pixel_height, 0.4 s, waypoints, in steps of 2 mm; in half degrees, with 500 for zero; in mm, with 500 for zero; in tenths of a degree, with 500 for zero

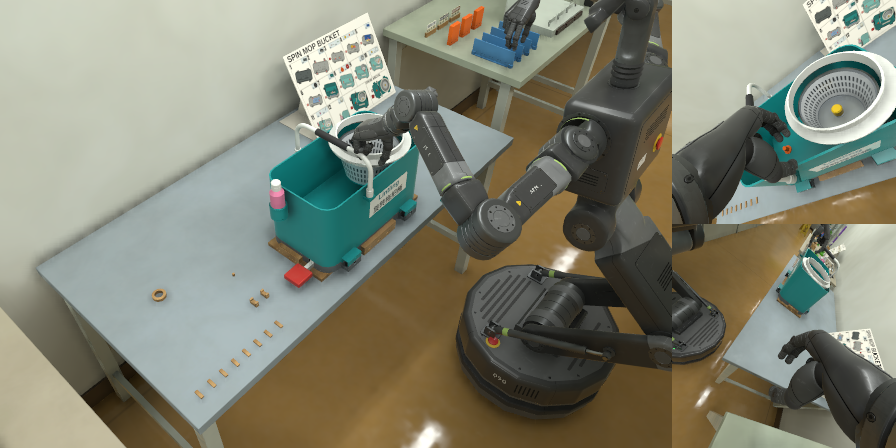R 578 862 1675, 0 100 0, -70 0 -71, 46, tips 15 16 124, 24 77 125, 7 77 126, -9 40 66, -21 39 60. L 90 858 1086, -2 100 0, 80 1 -60, 36, tips 15 -21 124, 24 -73 125, 6 -73 126, -10 -41 66, -21 -40 60. Base. Camera 1848, 0 71 71, 100 0 0

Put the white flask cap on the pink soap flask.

R516041493500500500501t500500500i501499500m500500500r500500499l500500500 L397139516501499498501t500501500i501500501m500500500r500500501l500500499 B500500500
